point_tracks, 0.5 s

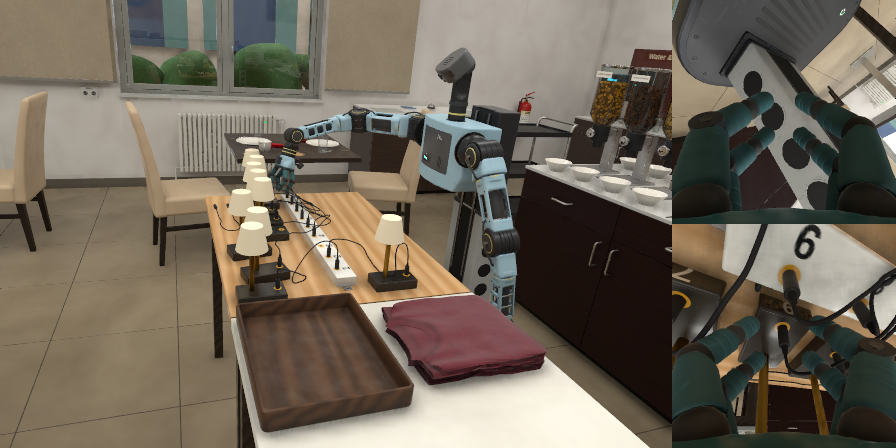R -235 -150 1990, -28 96 8, 68 26 -68, 41, tips 19 -28 131, 19 29 131, -19 25 131, -19 -26 130. L 514 410 1808, -16 31 94, -75 -66 9, 17, tips 19 17 131, 19 -17 131, -19 -16 131, -19 17 131. Base. Camera 1465, 7 -93 -36
0: (286.1, 158.6, 1.980)
1: (273.7, 185.1, 2.010)
2: (282.6, 188.2, 1.969)
3: (0.019, -0.028, 0.131)
4: (0.019, 0.029, 0.131)
5: (-0.019, 0.025, 0.131)
6: (-0.019, -0.026, 0.130)
10: (486.3, 328.9, 1.696)
11: (467.9, 328.8, 1.810)
12: (475.5, 335.6, 1.807)
13: (0.019, 0.017, 0.131)
14: (0.019, -0.017, 0.131)
15: (-0.019, -0.016, 0.131)
16: (-0.019, 0.017, 0.131)
base: (0.000, 0.000, 0.000)

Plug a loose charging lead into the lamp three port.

0: (290.0, 130.0, 1.948)
1: (276.9, 157.2, 1.966)
2: (285.0, 159.3, 1.937)
3: (0.019, -0.021, 0.131)
4: (0.019, 0.022, 0.131)
5: (-0.019, 0.021, 0.131)
6: (-0.019, -0.021, 0.131)
10: (486.3, 328.9, 1.696)
11: (467.9, 328.8, 1.810)
12: (475.6, 335.6, 1.807)
13: (0.019, 0.016, 0.131)
15: (-0.019, -0.017, 0.131)
